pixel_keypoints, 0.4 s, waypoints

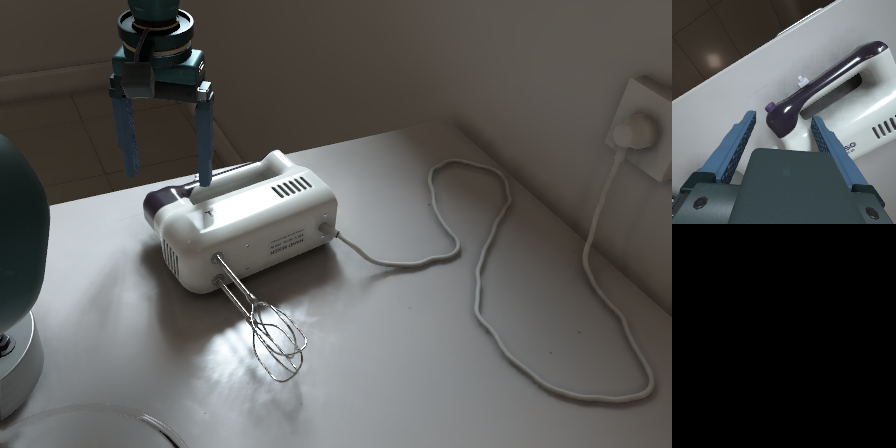R -183 -60 749, -9 76 64, 99 13 -2, 70. Camera 534, 9 -76 -64

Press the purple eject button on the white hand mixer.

R327321536294452532376467532
